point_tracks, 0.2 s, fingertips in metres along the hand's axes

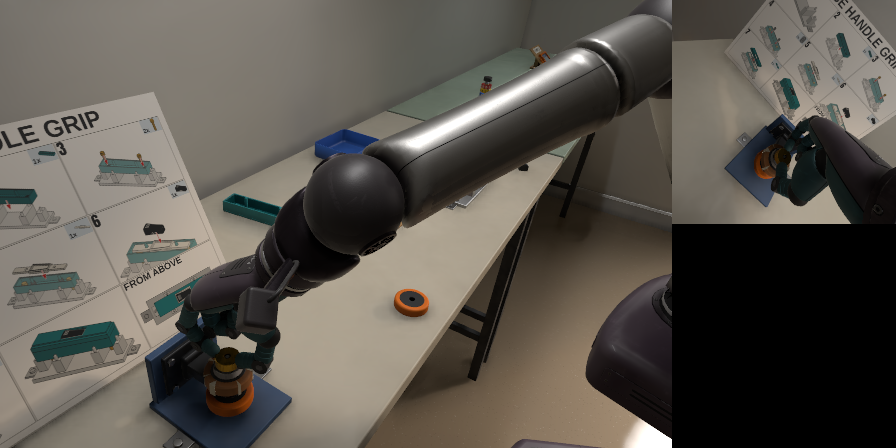R -109 141 502, -6 85 52, -93 -24 29, 9, tips 18 30 106, 17 65 108, 6 44 63, -10 41 57, -22 41 52. Base. Camera 1263, 7 -85 -52
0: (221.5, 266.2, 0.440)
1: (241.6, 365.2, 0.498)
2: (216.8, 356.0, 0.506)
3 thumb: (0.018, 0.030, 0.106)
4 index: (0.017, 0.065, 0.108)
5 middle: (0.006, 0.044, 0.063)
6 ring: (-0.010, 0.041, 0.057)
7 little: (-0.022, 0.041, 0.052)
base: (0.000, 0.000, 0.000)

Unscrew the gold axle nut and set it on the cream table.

0: (220.4, 267.7, 0.440)
1: (237.0, 361.3, 0.504)
2: (217.1, 362.5, 0.500)
3 thumb: (0.020, 0.053, 0.094)
4 index: (0.023, 0.042, 0.094)
5 middle: (0.006, 0.045, 0.063)
6 ring: (-0.011, 0.042, 0.056)
7 little: (-0.021, 0.041, 0.051)
